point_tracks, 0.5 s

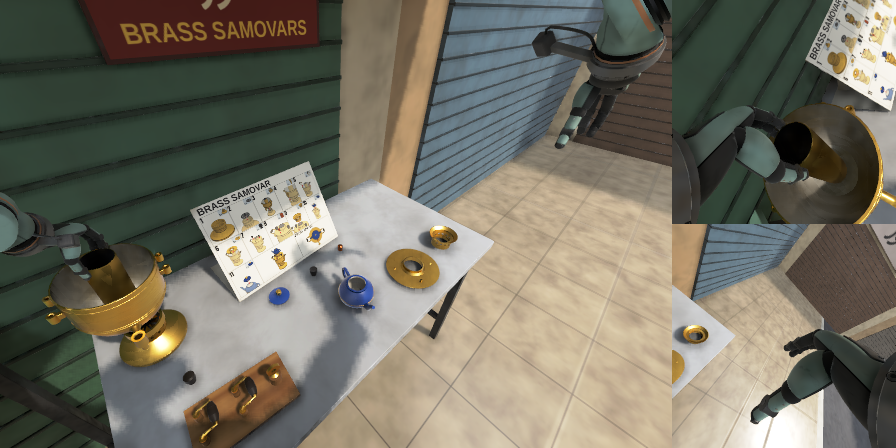R 387 -144 437, -1 77 63, 81 -37 46, 81, tips 13 -10 103, 18 89 104, 3 90 105. L -469 73 519, -1 78 63, 28 61 -75, 50, tips 12 -7 105, 21 -72 105, 5 -68 105. Base. Camera 693, 1 -78 -63
0: (624.4, 46.5, 0.361)
1: (560.2, 141.5, 0.414)
2: (585.3, 128.0, 0.460)
3: (0.013, -0.010, 0.103)
4: (0.018, 0.089, 0.104)
5: (0.003, 0.090, 0.105)
10: (51.2, 210.7, 0.444)
11: (84.2, 274.6, 0.493)
12: (98.7, 248.7, 0.545)
13: (0.012, -0.007, 0.105)
14: (0.021, -0.072, 0.105)
15: (0.005, -0.068, 0.105)
base: (0.000, 0.000, 0.000)

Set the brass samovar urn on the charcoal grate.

0: (625.5, 46.1, 0.360)
1: (560.9, 141.4, 0.413)
2: (585.9, 127.9, 0.459)
10: (67.6, 225.7, 0.478)
11: (97.3, 281.2, 0.533)
12: (109.7, 260.8, 0.575)
13: (0.016, -0.044, 0.096)
14: (0.018, -0.052, 0.103)
15: (0.005, -0.055, 0.101)
